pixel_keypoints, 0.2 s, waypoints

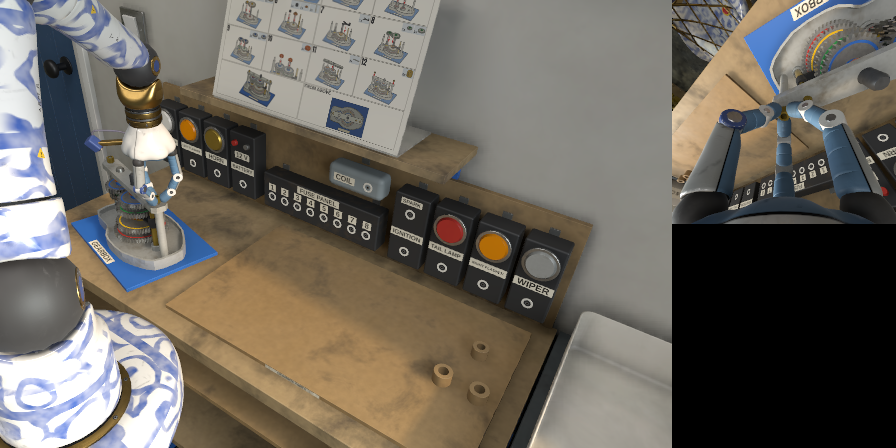R -343 -54 992, -6 83 55, 23 -52 82, 8, tips 0 -12 146, 11 5 147, -10 6 146. Base. Camera 685, 7 -83 -55

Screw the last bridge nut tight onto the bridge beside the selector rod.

R313369500317459504326453495t500510495i485493491m513491492
